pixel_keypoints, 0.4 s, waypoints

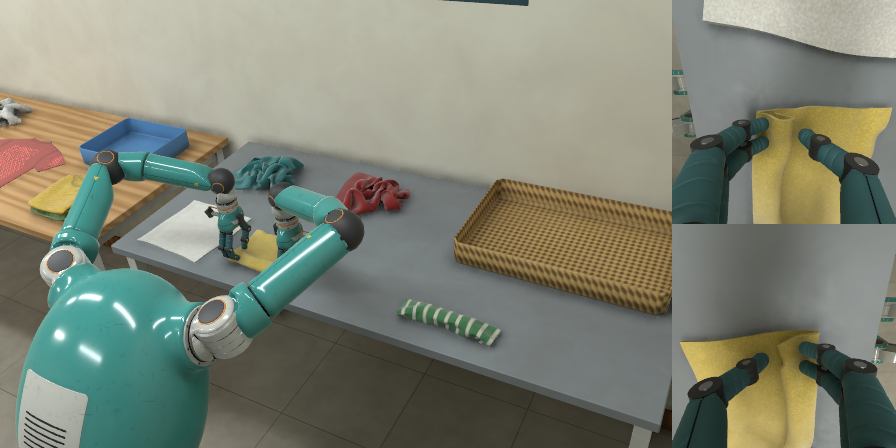R -110 116 1848, 11 80 60, -49 56 -66, 32, tips 0 -25 146, 12 24 147, -12 24 146. L -279 74 1939, 12 80 59, 49 -56 66, 32, tips 0 25 146, 12 -24 146, -12 -24 147. Base. Camera 1153, -10 -82 -56

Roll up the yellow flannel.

R453511499465550502454571500t500497500i500503500m500503500 L393486499409526502397545499t500503500i500498500m500497500 B500500500
